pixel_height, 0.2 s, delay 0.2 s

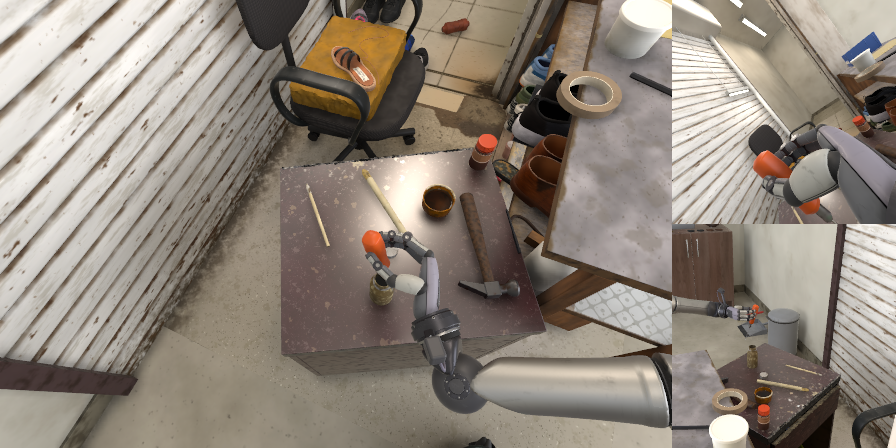R 28 489 206, -83 -3 55, 56 -4 83, 21, tips 13 22 104, 17 56 105, 3 56 105, -11 54 102. Camera 768, -6 89 45, 100 7 0

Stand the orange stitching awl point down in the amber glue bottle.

R391242281512504524485t500520493i500488496m501495498r500496499
